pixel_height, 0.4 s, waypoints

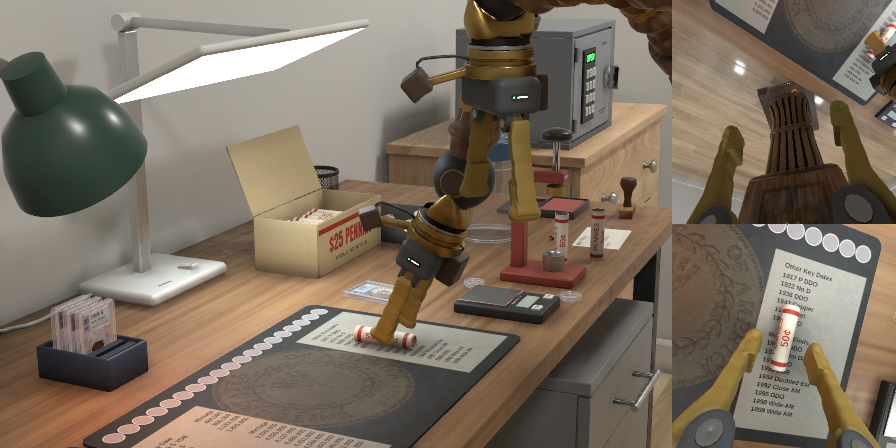R 65 460 1309, -37 91 20, 47 -1 89, 50. L 156 252 1086, 0 100 0, -30 0 95, 100. Camera 496, -1 25 97, 100 2 0

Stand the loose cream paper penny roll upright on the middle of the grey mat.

R396330024500499499500 L497196244500500500500
